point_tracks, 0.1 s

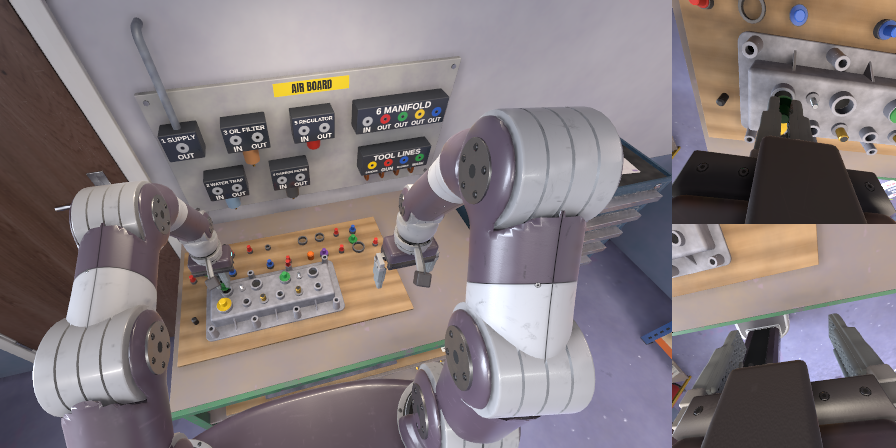R 141 112 691, 0 65 76, 97 -17 15, 94. L -299 152 841, 0 65 76, 98 -15 13, 12. Base. Camera 851, 0 -65 -76
0: (410.1, 241.1, 0.600)
1: (375.1, 279.7, 0.683)
2: (424.6, 269.4, 0.700)
10: (207.9, 254.4, 0.749)
11: (228.0, 279.5, 0.843)
12: (215.7, 281.6, 0.839)
base: (0.000, 0.000, 0.000)

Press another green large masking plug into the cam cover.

0: (410.1, 241.0, 0.600)
1: (375.1, 279.7, 0.683)
2: (424.6, 269.3, 0.700)
10: (208.6, 256.2, 0.753)
11: (226.2, 281.3, 0.846)
12: (218.5, 282.6, 0.843)
